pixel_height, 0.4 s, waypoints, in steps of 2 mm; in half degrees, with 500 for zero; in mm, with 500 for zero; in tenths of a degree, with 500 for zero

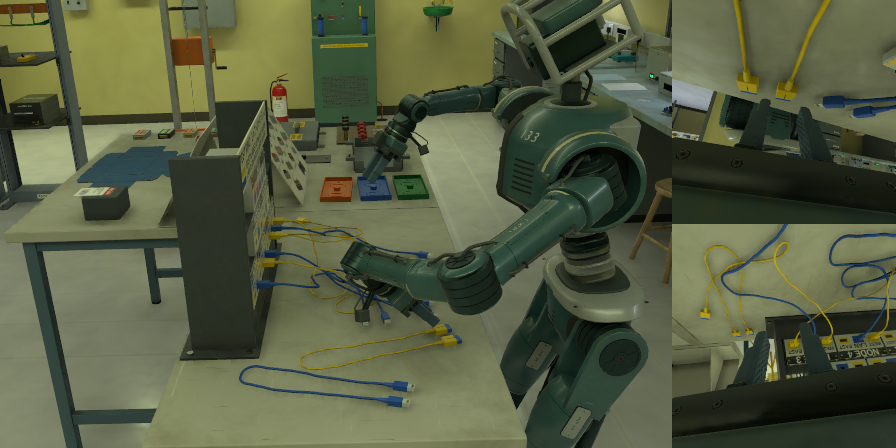R 70 559 1756, -56 82 -14, 25 1 -97, 35. L 167 710 1272, 67 71 20, -28 -1 96, 31. Base. Camera 1615, -1 37 93, 100 3 0

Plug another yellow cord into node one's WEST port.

R369175528 L435324440500501500500 B500500500
